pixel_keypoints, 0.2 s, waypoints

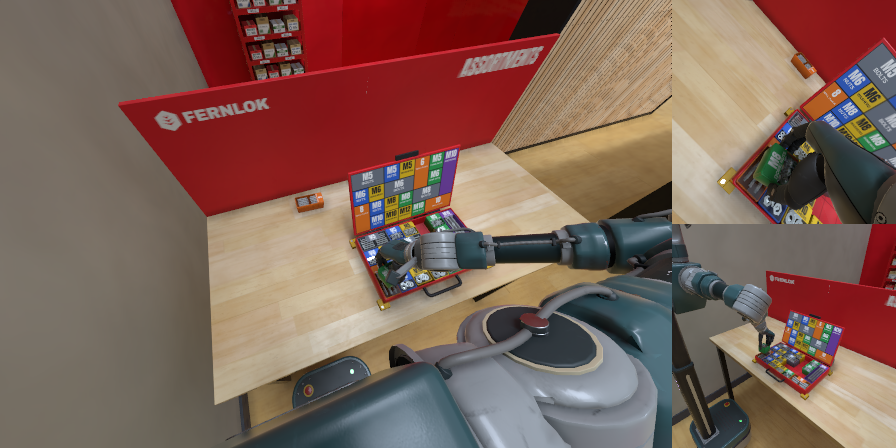R 156 136 641, 10 69 72, -52 -58 63, 48, tips 15 14 124, 23 78 125, 6 77 125, -10 43 56, -22 42 51. Base. Head -20 55. Camera 712, 0 -57 -82

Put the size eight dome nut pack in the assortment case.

R569520521566573518557551510t501520496i499490498m500489497r500500500l501499501 B500500500
